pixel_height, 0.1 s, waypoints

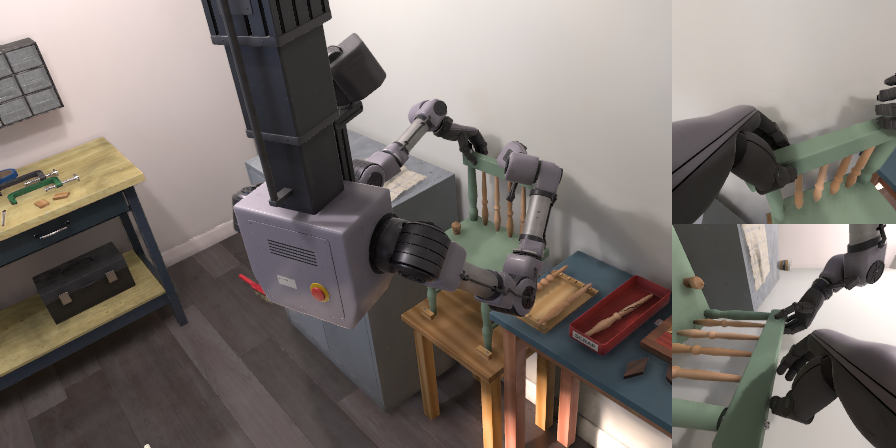R 397 843 1482, 63 57 53, -54 -17 82, 30, tips 14 24 124, 22 69 126, 5 69 125, -13 70 122, -33 70 110. L 298 874 1630, 30 87 -40, -82 2 -58, 19, tips 15 -31 124, 22 -65 125, 5 -65 125, -12 -65 122, -32 -66 109. Base. Camera 1110, -9 53 84, 99 16 0

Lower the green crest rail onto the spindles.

R522172253500499499500t502500500i500500500m500501500r500499500l500500500 L476161227499500502486t505464484i499521492m500512496r500505499l499502500 B500500500
